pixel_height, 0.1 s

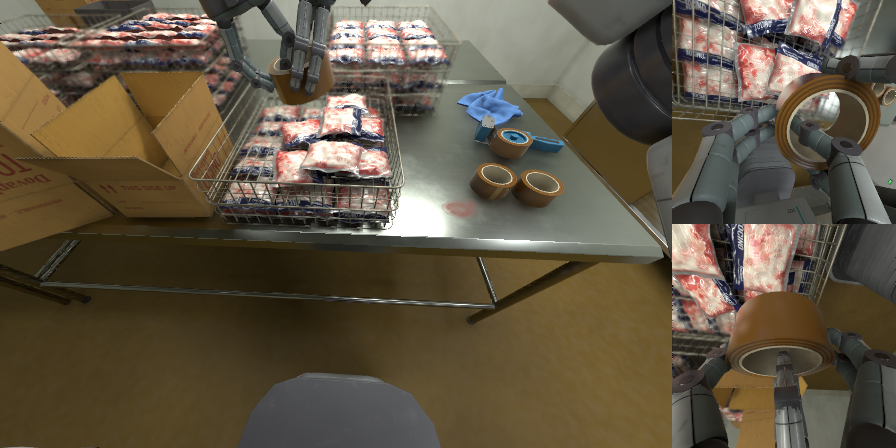R -58 147 433, -30 95 -4, 12 0 -99, 95, tips 0 -61 145, 12 52 147, -12 51 147. L -103 155 429, 29 95 9, 95 -29 11, 13, tips 0 14 146, 12 -17 147, -12 -16 146. Camera 484, -1 80 59, 100 1 0

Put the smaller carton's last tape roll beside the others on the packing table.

R303071331500500500485t500529500i500476499m500476498 L273071334500500500513t500510500i500492500m500492500
